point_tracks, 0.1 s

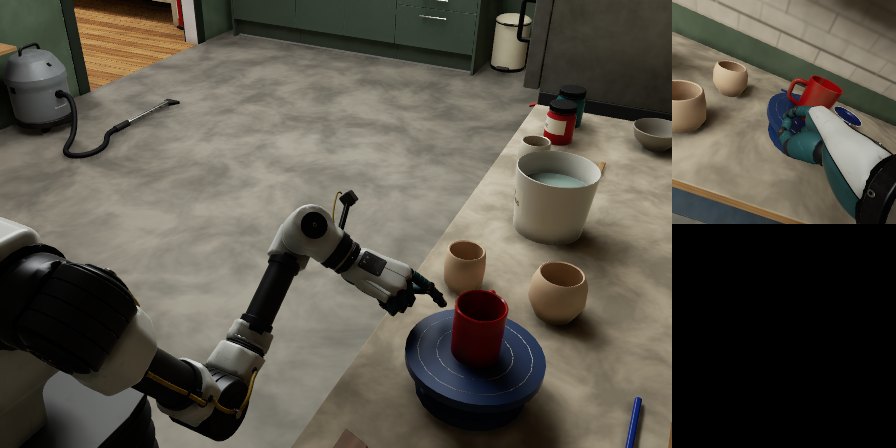R 120 139 1155, 37 70 61, 83 5 -56, 0, tips 33 78 95, 29 110 121, 5 41 64, -10 38 59, -22 37 55. Camera 818, 0 -85 -53
0: (381.5, 257.5, 1.082)
1: (399.5, 303.2, 1.161)
2: (409.8, 304.5, 1.150)
3: (0.033, 0.078, 0.095)
4: (0.029, 0.110, 0.121)
5: (0.005, 0.041, 0.064)
6: (-0.010, 0.038, 0.059)
7: (-0.022, 0.037, 0.055)

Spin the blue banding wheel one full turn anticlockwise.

0: (382.5, 260.1, 1.084)
1: (400.3, 305.6, 1.163)
2: (410.6, 307.0, 1.151)
